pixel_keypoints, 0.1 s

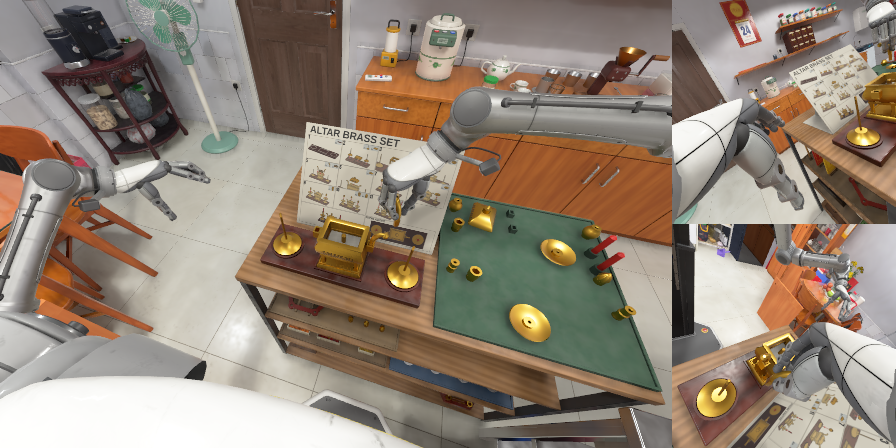R 140 -30 589, 1 64 77, -99 13 -10, 4, tips 17 38 134, 26 60 135, 7 57 135, -11 47 61. L -374 -67 668, 44 47 77, -55 81 -18, 104, tips 9 10 133, 25 -112 135, 6 -113 135, -11 -113 131. Base. Camera 653, 0 -63 -78

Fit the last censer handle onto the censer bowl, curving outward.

R556414501551477502544480500t497510497i498493497m500496498r500500500 L305415500
